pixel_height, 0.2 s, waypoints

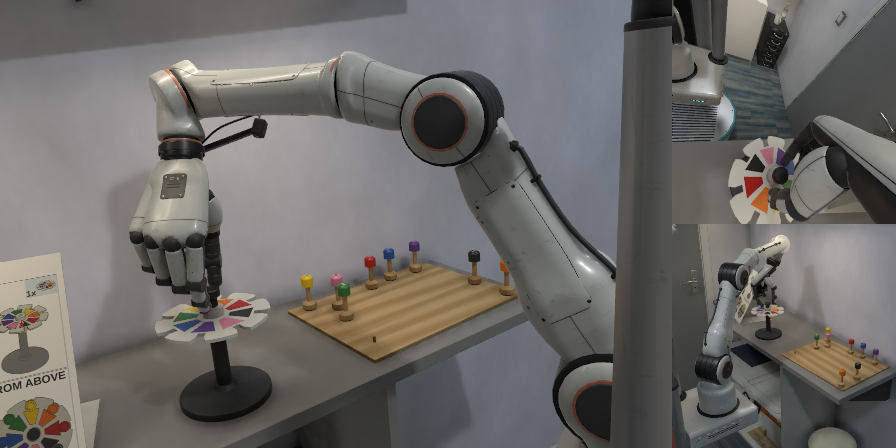R -219 287 775, 1 97 25, -8 25 -97, 24, tips 21 35 177, 21 98 178, 9 62 105, -14 57 94, -30 55 85. Base. Camera 469, -2 26 97, 100 10 0

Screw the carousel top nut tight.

R209289180500487497499t500500500i500499500m500499499r500500499l500500500 B500500500
